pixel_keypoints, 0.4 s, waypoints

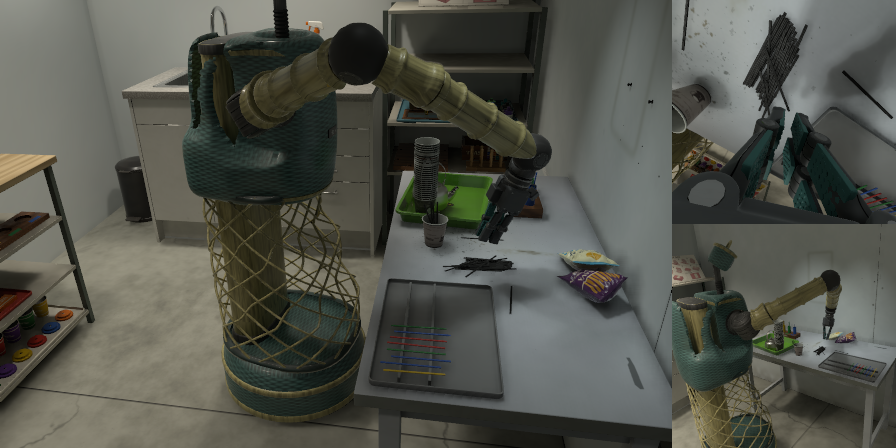R 383 24 1379, -29 82 50, 8 54 -84, 11. Base. Camera 778, -4 -89 -45

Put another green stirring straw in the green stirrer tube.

R669491444639544443642555442 B500500500
